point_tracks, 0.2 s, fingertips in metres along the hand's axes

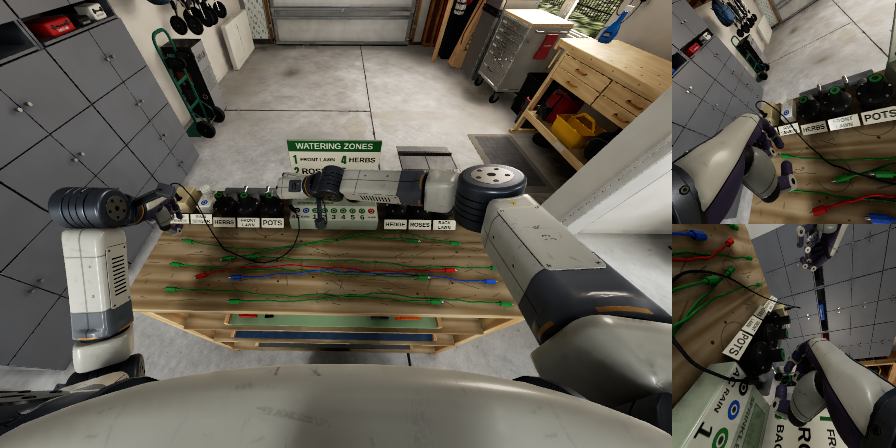R -148 -91 727, -19 1 98, -98 -8 -19, 10, tips 18 29 107, 18 65 108, 6 43 74, -10 40 66, -21 39 59. L -410 0 594, 10 57 82, 37 74 -56, 10, tips 17 -29 107, 17 -65 108, 6 -43 74, -10 -40 66, -22 -39 60. Base. Head 0 53. Camera 1523, 0 -60 -80
0: (288.9, 189.2, 0.609)
1: (294.0, 195.5, 0.730)
2: (284.7, 194.5, 0.724)
3 thumb: (0.018, 0.029, 0.107)
4 index: (0.018, 0.065, 0.108)
5 middle: (0.006, 0.043, 0.074)
6 ring: (-0.010, 0.040, 0.066)
7 little: (-0.021, 0.039, 0.059)
10: (144.0, 192.5, 0.495)
11: (180.1, 227.5, 0.585)
12: (180.4, 219.0, 0.602)
13 thumb: (0.017, -0.029, 0.107)
14 index: (0.017, -0.065, 0.108)
15 middle: (0.006, -0.043, 0.074)
16 ring: (-0.010, -0.040, 0.066)
17 little: (-0.022, -0.039, 0.060)
base: (0.000, 0.000, 0.000)
head: (-0.001, 0.926)

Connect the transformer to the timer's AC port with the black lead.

0: (290.9, 192.8, 0.614)
1: (293.5, 195.7, 0.734)
2: (284.2, 196.0, 0.727)
7 little: (-0.021, 0.039, 0.060)
10: (144.0, 192.5, 0.495)
11: (180.1, 227.5, 0.585)
12: (180.3, 218.9, 0.602)
13 thumb: (0.018, -0.029, 0.107)
14 index: (0.017, -0.065, 0.107)
17 little: (-0.021, -0.039, 0.059)
